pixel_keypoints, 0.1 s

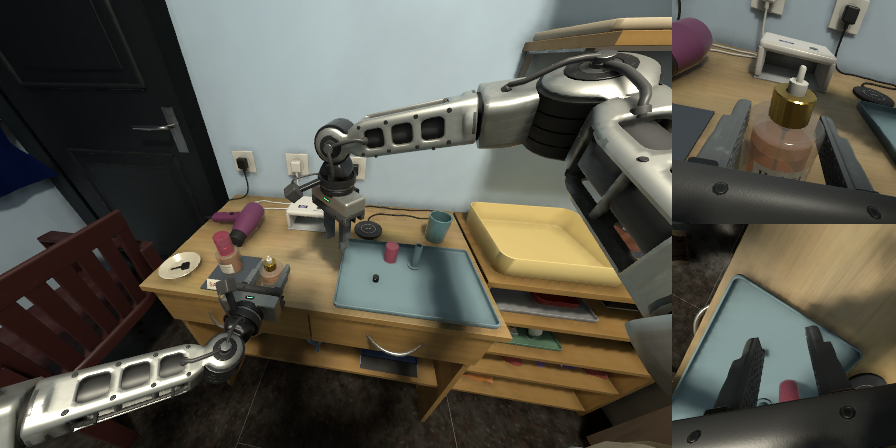R 2 31 492, 0 80 60, -61 -47 64, 37. L -151 108 542, 17 -53 83, 99 10 -14, 55. Base. Head -17 36. Camera 1214, 0 -81 -59

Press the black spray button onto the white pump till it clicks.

R526448519532530516513511513 L413629501450568503424563501
